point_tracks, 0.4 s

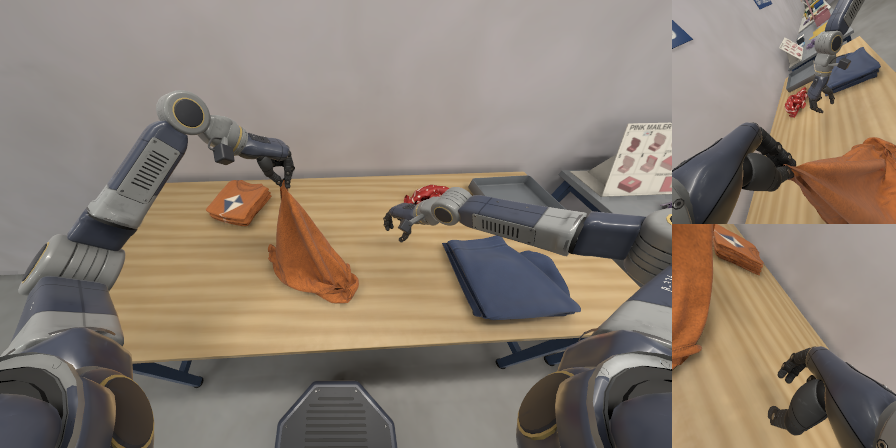R 192 27 721, 0 66 75, -49 -66 57, 42, tips 15 18 124, 24 75 125, 6 75 125, -10 40 66, -21 39 59. L -129 -104 559, 12 60 79, -86 46 -22, 0, tips 15 -41 125, 24 -49 125, 6 -47 125, -10 -43 56, -22 -42 51. Base. Head 0 49. Camera 1504, 0 -66 -75
0: (403.1, 204.6, 0.630)
1: (401.0, 238.1, 0.703)
2: (388.5, 225.1, 0.738)
3: (0.015, 0.018, 0.124)
4: (0.024, 0.075, 0.125)
5: (0.006, 0.075, 0.125)
6: (-0.010, 0.040, 0.066)
7: (-0.021, 0.039, 0.059)
10: (266.1, 137.9, 0.464)
11: (279.8, 183.0, 0.557)
12: (287.1, 179.6, 0.561)
13: (0.015, -0.041, 0.125)
14: (0.024, -0.049, 0.125)
15: (0.006, -0.047, 0.125)
16: (-0.010, -0.043, 0.056)
17: (-0.022, -0.042, 0.051)
base: (0.000, 0.000, 0.000)
head: (-0.001, 0.851)

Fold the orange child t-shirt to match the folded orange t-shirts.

0: (393.4, 203.4, 0.634)
1: (392.7, 236.6, 0.707)
2: (379.9, 224.3, 0.741)
3: (0.015, 0.019, 0.124)
5: (0.006, 0.076, 0.125)
10: (260.1, 151.1, 0.459)
11: (274.2, 194.7, 0.551)
12: (281.7, 191.4, 0.556)
13: (0.021, -0.083, 0.099)
14: (0.017, -0.028, 0.114)
15: (0.003, -0.028, 0.112)
16: (-0.011, -0.043, 0.055)
17: (-0.022, -0.041, 0.051)
head: (0.002, 0.851)
